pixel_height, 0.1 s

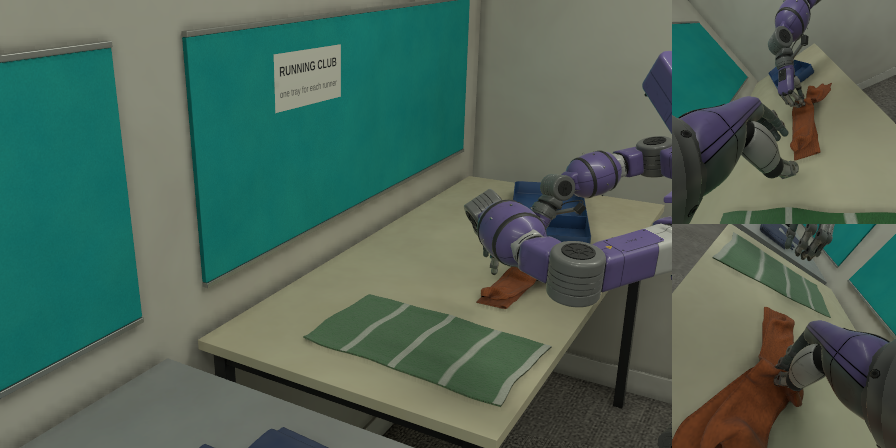R 493 778 1811, 0 100 0, -85 0 -53, 2, tips 15 34 126, 22 50 126, 5 53 126, -12 47 122. L 361 675 1602, 6 98 18, -31 19 -93, 45, tips 15 -17 124, 21 -76 126, 4 -77 125, -12 -77 122. Base. Camera 823, -1 34 94, 100 2 0

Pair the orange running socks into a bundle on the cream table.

R524251095500499500498t505537483i497482492m500490495r500500501 L495261148t500500500i500500500m500500500r500500500 B500500500
